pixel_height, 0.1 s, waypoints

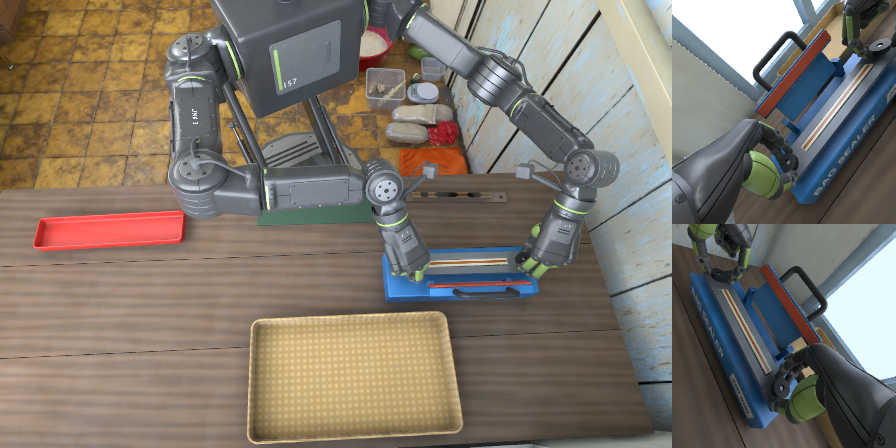R 154 781 258, 0 100 0, 55 0 -84, 21, tips 14 27 124, 24 63 125, 6 64 125, -10 42 56, -22 42 51. L 406 780 267, 0 100 -1, 30 1 95, 21, tips 17 -28 124, 24 -66 126, 5 -63 125, -10 -42 56, -22 -42 51. Base. Camera 869, 1 92 40, 100 -1 0

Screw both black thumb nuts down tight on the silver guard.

R405262088500544499485t508525492i498488496m500490496r500500500l500500500 L524257089501517500486t497480493i498515495m500508496r500500500l501501501 B500500499
